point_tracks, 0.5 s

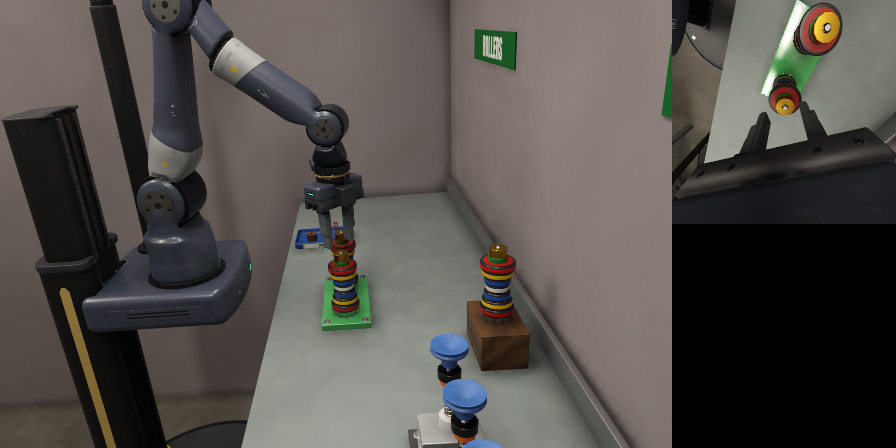R 5 28 1043, 9 93 35, 75 -30 59, 44. Base. Camera 580, -9 -93 -36
0: (332.0, 178.6, 1.000)
1: (325.3, 242.2, 1.024)
2: (349.6, 232.1, 1.061)
base: (0.000, 0.000, 0.000)

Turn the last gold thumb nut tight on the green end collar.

0: (303.2, 147.5, 0.987)
1: (289.5, 215.2, 1.000)
2: (329.5, 201.0, 1.059)
